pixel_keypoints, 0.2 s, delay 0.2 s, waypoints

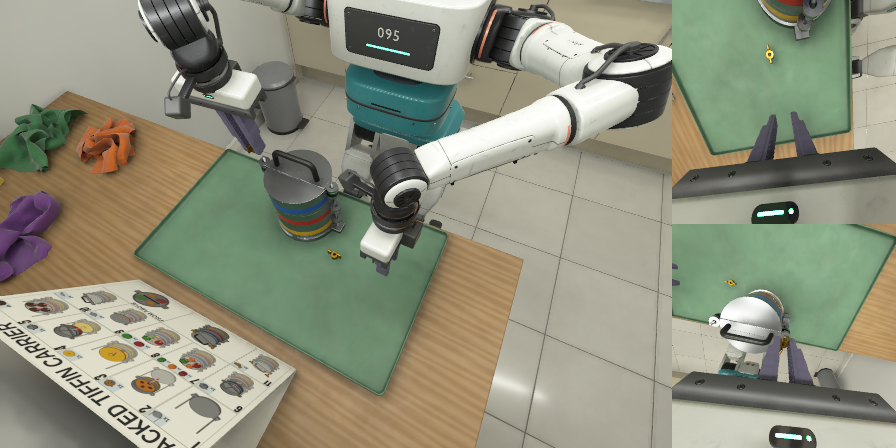R -158 -152 633, 13 38 92, -92 -31 26, 14. L 100 73 646, 8 51 86, 51 -76 41, 26. Base. Camera 679, -7 -51 -85

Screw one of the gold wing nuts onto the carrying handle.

R397333550426396546417392539 L555510500555540501544569500 B500500500
